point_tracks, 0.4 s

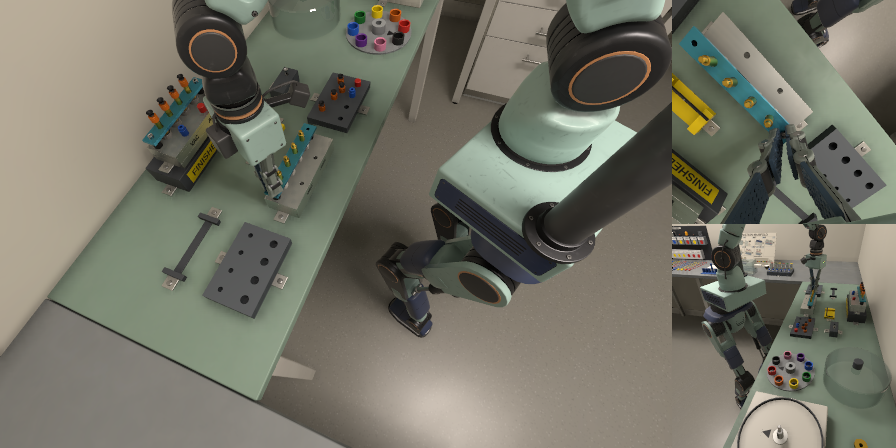R -116 -71 585, 4 44 90, 64 68 -36, 7. Camera 1430, -5 -44 -90
0: (251.3, 137.0, 0.477)
1: (265.1, 177.8, 0.590)
2: (274.0, 187.6, 0.580)

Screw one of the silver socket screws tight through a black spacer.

0: (251.9, 136.9, 0.477)
1: (271.9, 177.7, 0.589)
2: (268.7, 187.2, 0.581)
